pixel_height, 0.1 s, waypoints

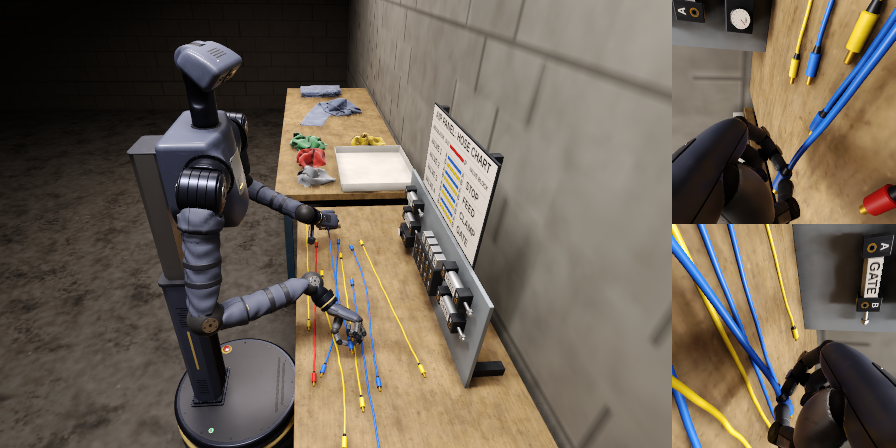R 58 934 774, 9 73 -67, 99 0 13, 2, tips 18 34 106, 19 58 108, 6 45 62, -10 43 56, -22 41 51. L -21 936 1416, -9 73 68, -99 0 -14, 2, tips 18 -35 106, 19 -59 108, 6 -45 62, -10 -43 55, -22 -42 50. Base. Camera 989, 1 54 84, 100 -1 0

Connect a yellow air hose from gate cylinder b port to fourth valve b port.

R346358001500500500498t502512494i502489493m500501499r500500500l500500500 L325237000500502500499t501490494i502511493m500499500r500500500l501499500 B500500501
